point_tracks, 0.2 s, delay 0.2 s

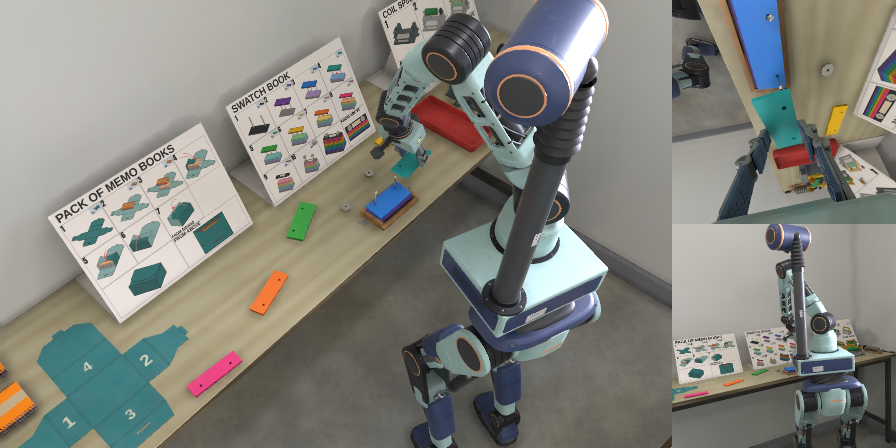R 201 -182 1697, 27 27 92, -81 -46 37, 49. Base. Camera 1292, -1 -65 -76
0: (403.5, 136.2, 1.586)
1: (422.4, 159.6, 1.684)
2: (400.2, 148.7, 1.709)
base: (0.000, 0.000, 0.000)

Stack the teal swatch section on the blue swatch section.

0: (392.4, 153.8, 1.547)
1: (414.2, 176.2, 1.642)
2: (396.5, 165.4, 1.668)
